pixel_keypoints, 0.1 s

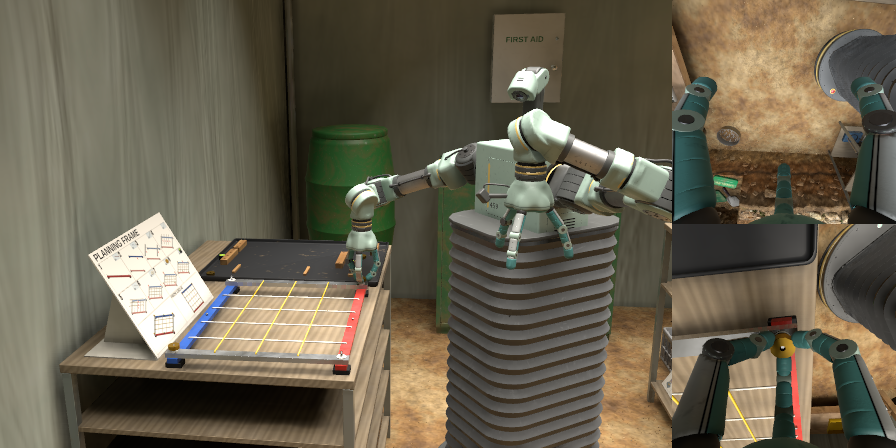R 77 159 2069, 1 97 26, 72 17 -67, 20, tips 0 -19 146, 16 8 146, -15 8 146. L 381 56 1387, 2 97 26, -43 -22 88, 142, tips 0 82 147, 71 -41 147, -71 -41 147. Base. Camera 743, -2 -97 -26

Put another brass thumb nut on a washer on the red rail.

R525522500524577499525581501t500521489i477486485m521483485 L691453500662525500716556500 B500500500
